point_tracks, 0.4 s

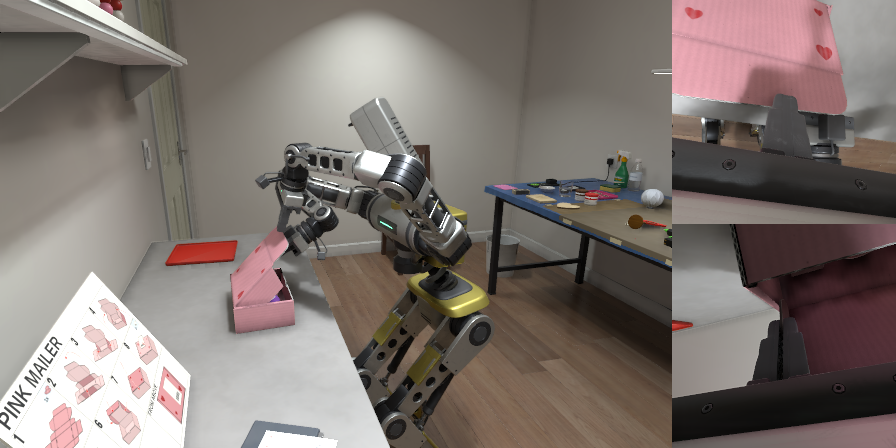R -199 105 1322, -81 58 -5, 23 25 -94, 2. L -147 8 1205, -27 85 45, -26 -51 82, 0. Base. Camera 1390, -2 -96 -29
0: (300.9, 234.9, 1.328)
1: (267.4, 257.3, 1.332)
2: (268.0, 259.7, 1.312)
10: (290.6, 186.3, 1.151)
11: (279.9, 223.9, 1.213)
12: (281.1, 227.8, 1.197)
base: (0.000, 0.000, 0.000)

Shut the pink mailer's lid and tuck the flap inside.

0: (300.5, 235.2, 1.328)
1: (267.7, 258.5, 1.333)
2: (268.3, 260.7, 1.314)
10: (290.7, 186.3, 1.152)
11: (279.9, 223.8, 1.215)
12: (281.1, 227.6, 1.198)
